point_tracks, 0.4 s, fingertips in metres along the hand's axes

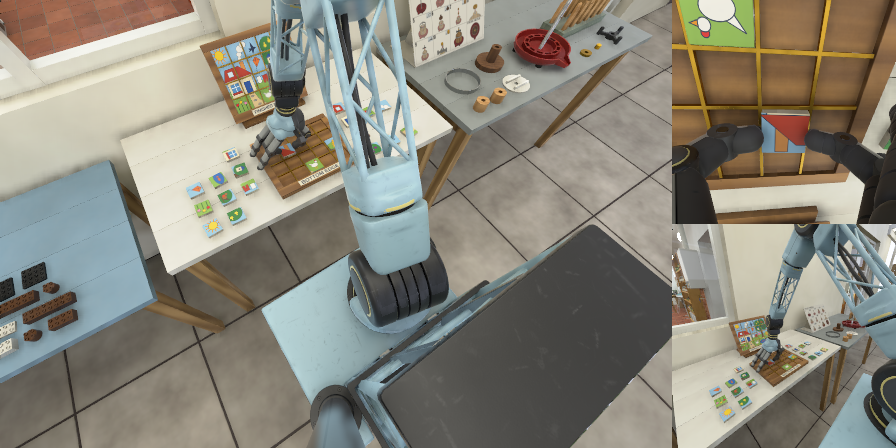R -171 -260 1005, -13 44 89, -84 42 -33, 39, tips 0 -32 158, 30 113 167, 0 31 160, -30 112 167. Camera 804, 0 -46 -89
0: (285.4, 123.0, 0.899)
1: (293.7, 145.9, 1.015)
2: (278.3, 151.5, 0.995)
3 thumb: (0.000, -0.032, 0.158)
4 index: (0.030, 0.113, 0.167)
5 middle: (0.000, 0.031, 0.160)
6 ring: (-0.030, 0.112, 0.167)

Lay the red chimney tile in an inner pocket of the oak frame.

0: (284.1, 122.1, 0.904)
1: (293.8, 146.4, 1.019)
2: (277.9, 152.2, 0.998)
3 thumb: (0.000, -0.033, 0.158)
4 index: (0.030, 0.112, 0.167)
5 middle: (0.000, 0.032, 0.160)
6 ring: (-0.030, 0.111, 0.166)
